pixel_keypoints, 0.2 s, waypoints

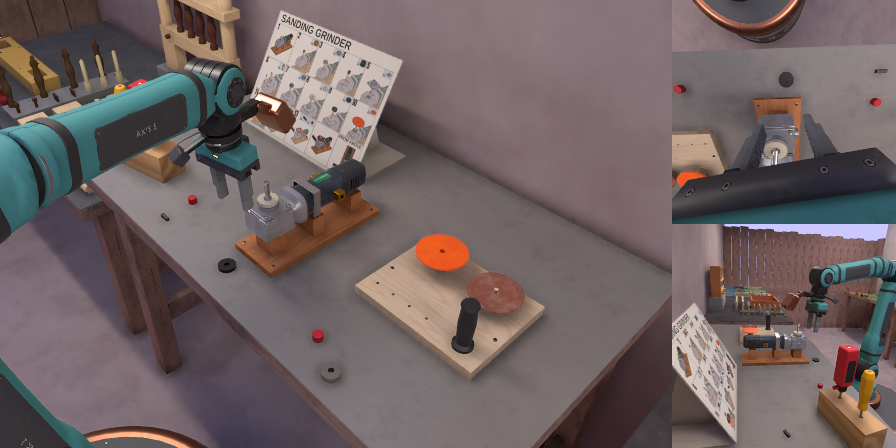R -185 -49 1095, 4 74 67, -80 -37 47, 52. Base. Camera 810, 0 -78 -63

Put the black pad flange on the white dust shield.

R380425529404511529373495520 B500500500
